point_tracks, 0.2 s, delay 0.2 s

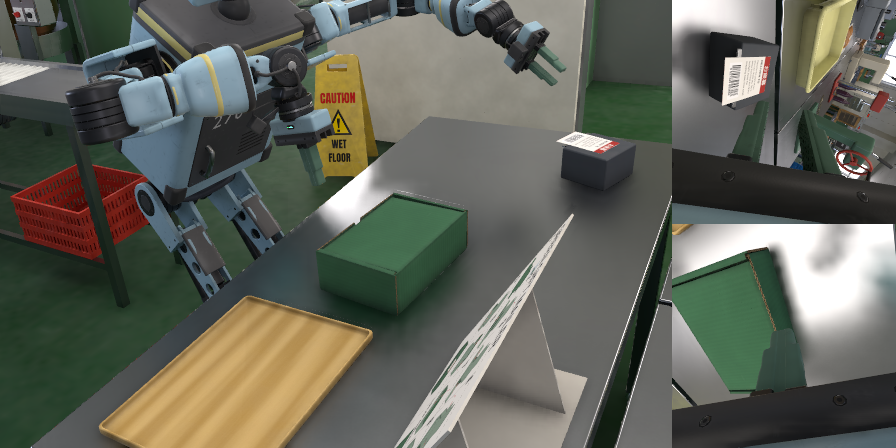R -34 -84 1268, 28 91 31, -71 -2 70, 0. L 504 -345 1592, 60 72 -36, 25 -59 -76, 30. Base. Camera 710, -8 -87 -48
0: (296.6, 114.4, 1.230)
1: (320.1, 177.0, 1.261)
2: (312.5, 177.2, 1.275)
10: (518.2, 40.5, 1.635)
11: (560.0, 64.6, 1.573)
12: (549.1, 81.2, 1.611)
base: (0.000, 0.000, 0.000)

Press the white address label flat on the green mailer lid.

10: (514.3, 60.6, 1.655)
11: (556.5, 81.7, 1.587)
12: (547.1, 98.7, 1.624)
